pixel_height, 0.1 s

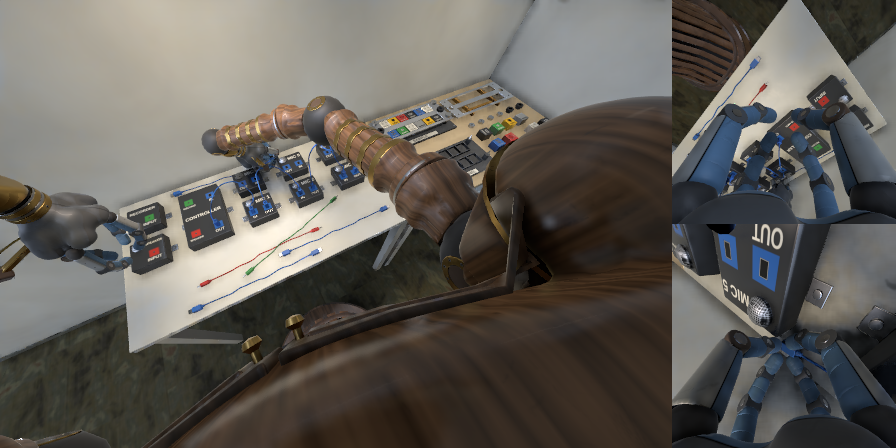R -283 735 726, 38 76 53, -92 38 11, 19, tips 0 -18 176, 20 -4 177, -2 20 178, -15 0 175. L -503 500 196, 1 100 0, -89 0 -46, 36, tips 0 28 179, 28 0 179, 0 -28 179, -28 0 179. Base. Camera 759, 0 88 47, 100 0 0

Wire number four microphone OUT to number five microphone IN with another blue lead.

R270155032500500500485t500500500i496503498m502495498r500500500 L122249259500500500501t500501500i500500499m499500499r500500500 B500500500
